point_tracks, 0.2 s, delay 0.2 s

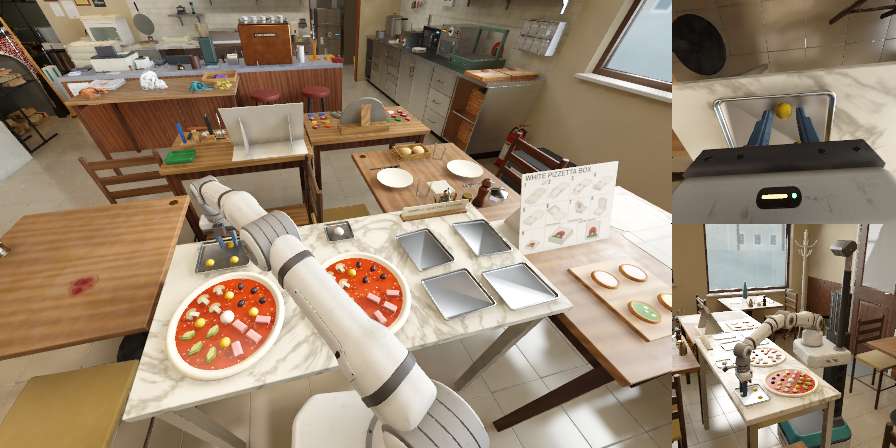R -376 66 896, 0 74 68, 97 -15 16, 34. Base. Camera 1535, 0 -74 -67
0: (216.9, 215.9, 0.815)
1: (219.5, 243.0, 0.892)
2: (235.7, 240.5, 0.901)
base: (0.000, 0.000, 0.000)

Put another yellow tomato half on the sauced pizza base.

0: (217.5, 217.4, 0.820)
1: (220.0, 244.4, 0.896)
2: (236.1, 241.8, 0.905)
